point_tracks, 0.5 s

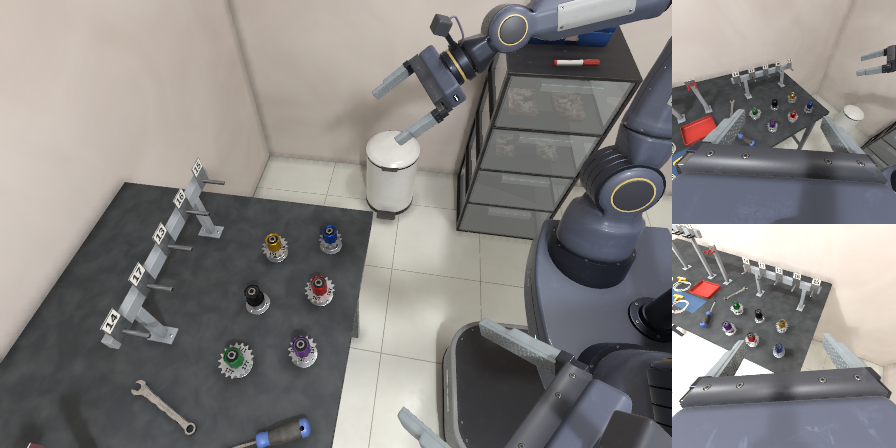R 100 -200 706, -77 50 40, -28 -83 49, 110. L 112 142 364, -59 -26 77, 73 -57 36, 110. Camera 825, -6 -59 -81
0: (448.1, 69.9, 0.658)
1: (402.8, 138.8, 0.675)
2: (377.8, 89.6, 0.738)
10: (594.9, 470.6, 0.271)
11: (494.8, 327.7, 0.387)
12: (408.1, 427.2, 0.340)

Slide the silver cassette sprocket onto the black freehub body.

0: (383.8, 115.9, 0.701)
1: (343.9, 180.3, 0.725)
2: (329.2, 132.2, 0.794)
10: (593.5, 470.0, 0.272)
11: (494.0, 327.4, 0.387)
12: (407.1, 426.6, 0.340)
